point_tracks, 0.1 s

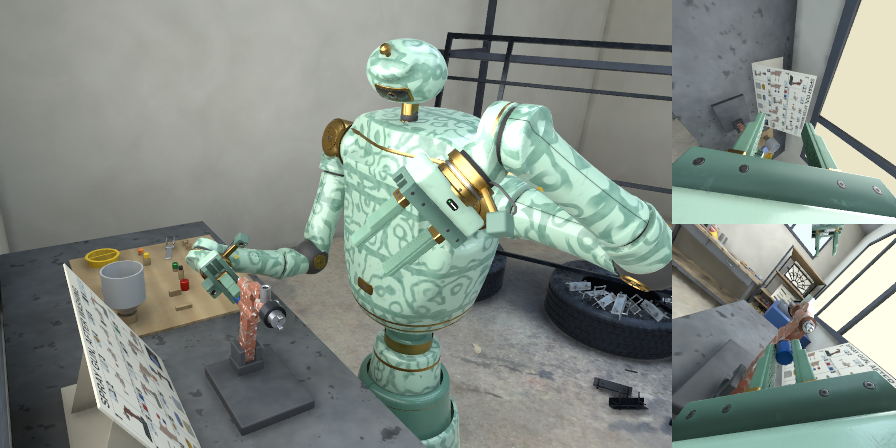R -189 145 1051, 53 33 -78, -44 -68 -58, 22. L 51 34 651, -74 64 22, -66 -59 -47, 52. Base. Camera 708, 4 -93 -37
0: (218.8, 271.5, 1.145)
1: (245.7, 302.0, 1.063)
2: (234.2, 289.4, 1.039)
10: (453.0, 186.9, 0.624)
11: (358.1, 233.6, 0.634)
12: (394.0, 266.4, 0.668)
base: (0.000, 0.000, 0.000)

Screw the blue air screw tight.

0: (218.6, 271.8, 1.145)
1: (244.0, 297.4, 1.057)
2: (235.7, 295.0, 1.045)
10: (453.1, 187.2, 0.623)
11: (358.1, 234.0, 0.633)
12: (394.1, 266.8, 0.667)
